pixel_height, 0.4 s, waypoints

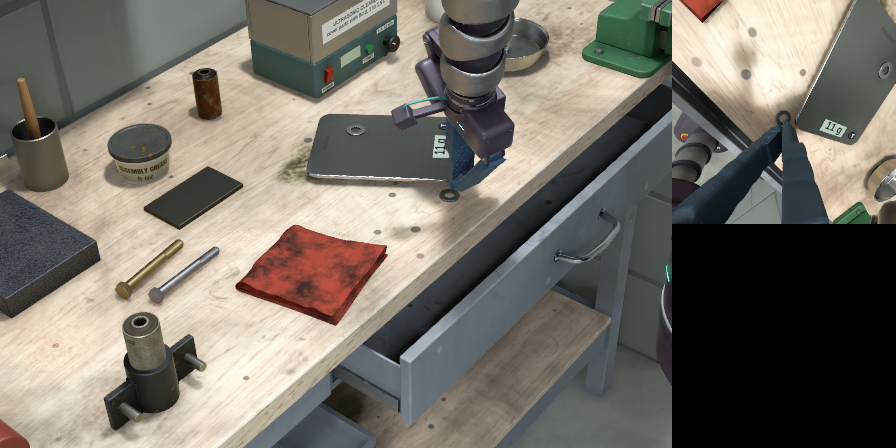R 135 913 1271, 0 96 30, -45 -27 85, 0. Camera 940, -3 61 79, 100 5 0

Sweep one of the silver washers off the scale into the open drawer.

R461183018499491499501
